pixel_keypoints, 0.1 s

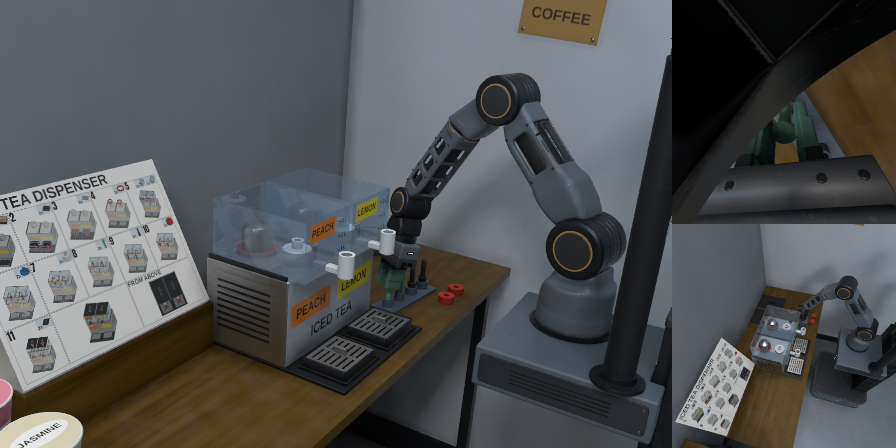R 122 132 1655, -24 94 23, -47 -32 82, 23. Base. Camera 733, 6 -94 -33

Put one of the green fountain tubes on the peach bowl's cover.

R565511500553586506550581494 B500500500
